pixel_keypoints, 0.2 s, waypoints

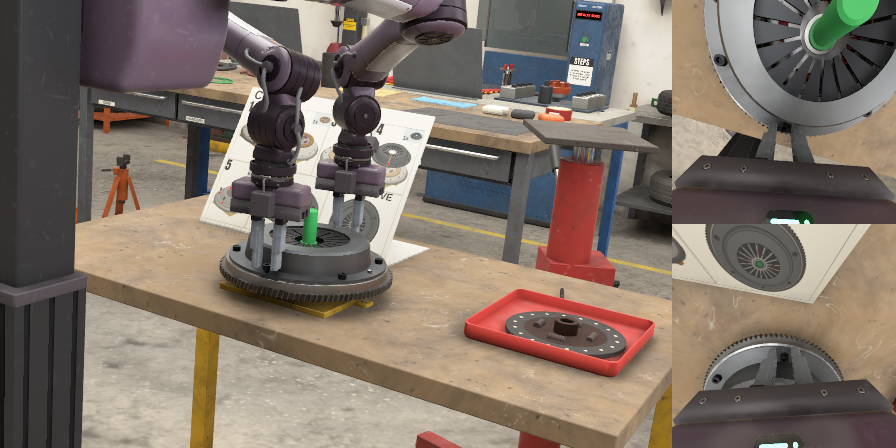R 17 14 1677, -8 97 24, 95 15 -26, 20. L -105 55 1473, -9 97 24, 95 15 -27, 20. Base. Camera 1296, 9 -97 -24

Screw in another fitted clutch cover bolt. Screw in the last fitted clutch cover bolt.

R514409500502510496514511504 L437439500437554504424553496 B500500500
